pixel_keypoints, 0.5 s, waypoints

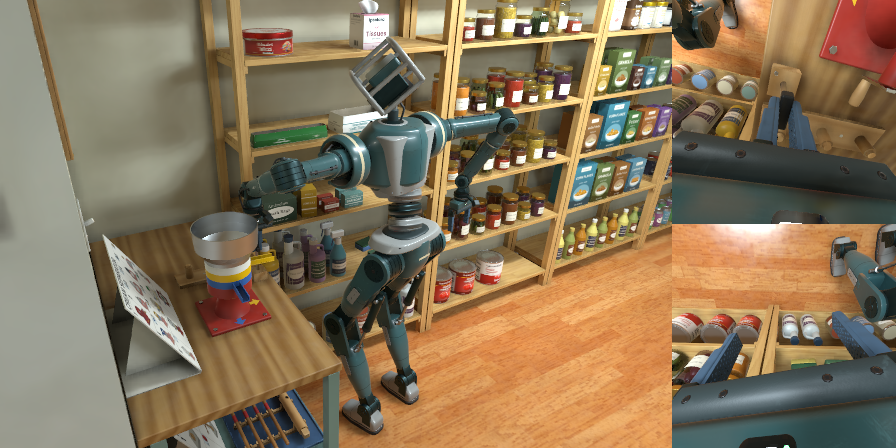R 537 2 2229, 0 90 44, -72 30 -62, 110. L -272 78 1733, 0 90 43, -87 22 -45, 13. Base. Camera 1751, 0 -89 -45

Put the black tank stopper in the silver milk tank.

R623462500 L410404438410458442416456439
